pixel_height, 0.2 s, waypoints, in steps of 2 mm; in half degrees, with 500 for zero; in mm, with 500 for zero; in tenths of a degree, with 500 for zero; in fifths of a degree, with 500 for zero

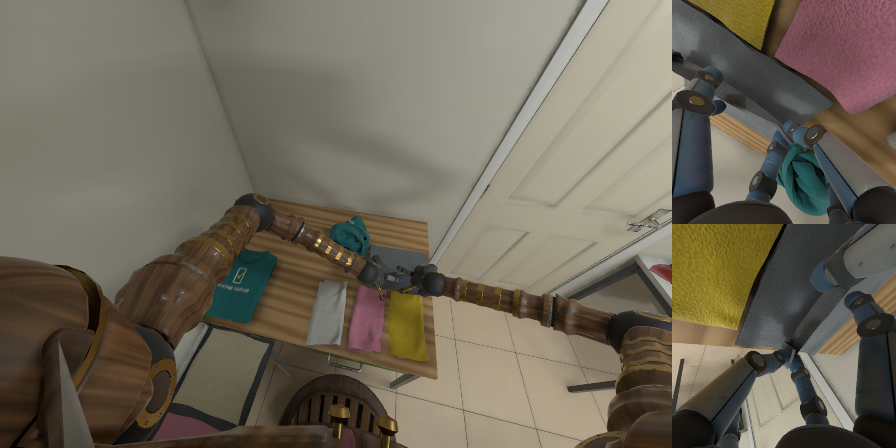R 393 922 473, 25 83 50, 37 -55 74, 0, tips 0 -3 178, 115 0 177, 7 13 184, -116 0 177. L 175 923 515, 25 83 49, -37 55 -74, 0, tips 0 12 182, 116 0 177, 0 -6 182, -116 0 177. Base. Head 11 49. Camera 1773, 0 76 65, 100 0 0

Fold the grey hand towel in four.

R422283416501500499500t500511493i501500500m493472483r500500500 L372274416502500500500t500479488i500500500m500524486r499500500
